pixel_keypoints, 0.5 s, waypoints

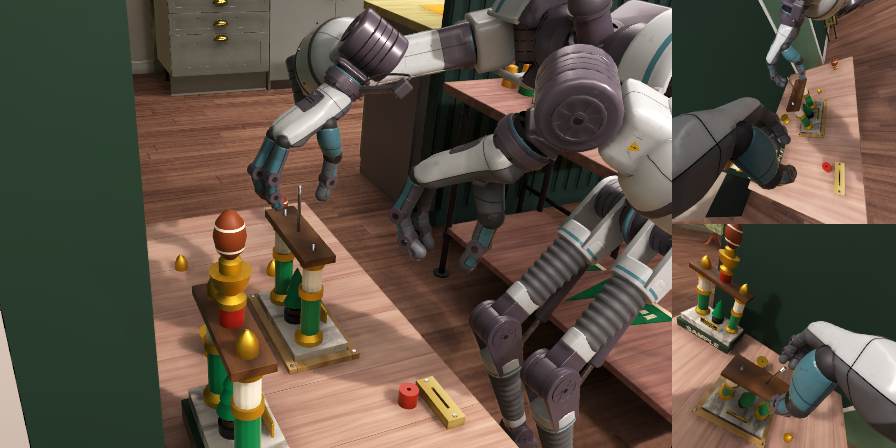R -58 -48 1039, -9 89 45, -89 13 -43, 60, tips 21 18 153, 34 98 155, 9 98 154. L 135 31 822, -6 88 47, 86 28 -43, 39, tips 22 -28 153, 33 -87 154, 9 -88 154. Base. Camera 698, 6 -88 -47

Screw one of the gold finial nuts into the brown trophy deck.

R444340638460430631423441632t500500500i500501500m500500500 L620401501628545502587526500t500500500i500500500m500500500 B500500500
